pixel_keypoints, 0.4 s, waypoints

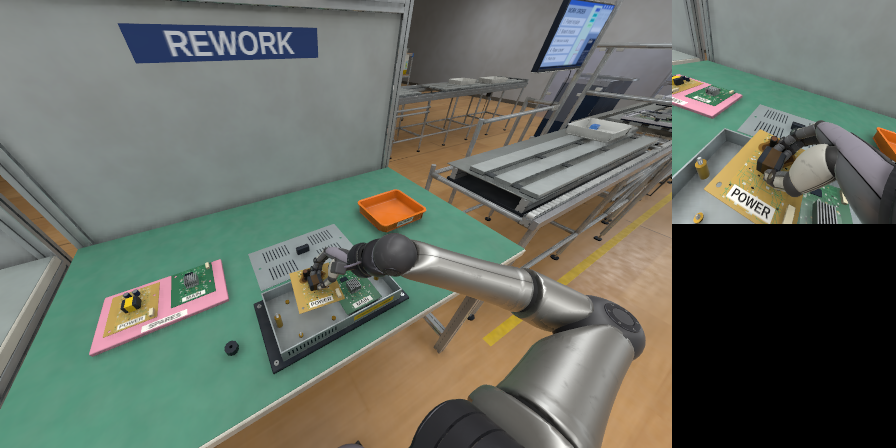R -39 123 499, -53 76 38, -34 -59 73, 22, tips 13 22 104, 20 57 105, 5 57 105, -9 36 47. Base. Camera 1305, 0 -77 -63

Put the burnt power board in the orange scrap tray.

R547480647515527691517516665t501510498i499495499m501495498r500500500 B500500500
